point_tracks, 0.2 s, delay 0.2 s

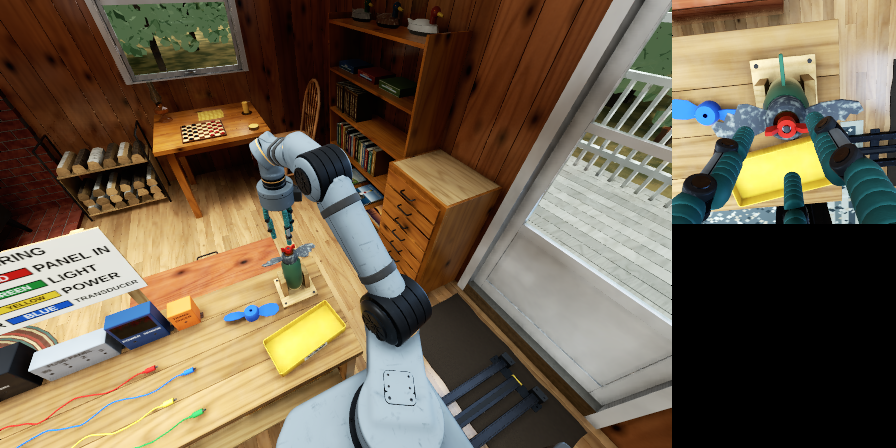R -168 34 862, 0 73 68, 46 -61 65, 53. Camera 926, 0 -73 -69
0: (277.9, 204.8, 0.780)
1: (276.6, 240.8, 0.838)
2: (289.8, 226.5, 0.886)

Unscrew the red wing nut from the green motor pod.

0: (278.4, 207.4, 0.787)
1: (275.9, 242.3, 0.847)
2: (290.8, 228.8, 0.892)
